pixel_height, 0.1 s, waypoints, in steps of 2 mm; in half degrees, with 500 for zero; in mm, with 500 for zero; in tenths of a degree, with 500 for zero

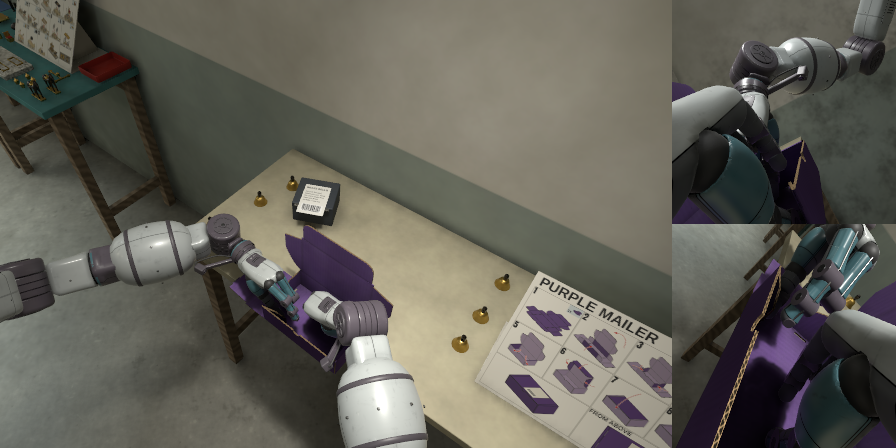R 13 986 545, 17 97 19, -69 -3 73, 17, tips 19 31 152, 23 81 154, 9 55 85. L -90 954 557, 49 71 -51, -58 70 42, 28, tips 20 -25 153, 22 -91 155, 9 -55 93. Base. Camera 1809, 2 75 66, 100 -3 0

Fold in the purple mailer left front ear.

R329327403501498502485t502504500i500500500m500501496 L286315427499501501499t500499500i500500500m500500500 B500500500
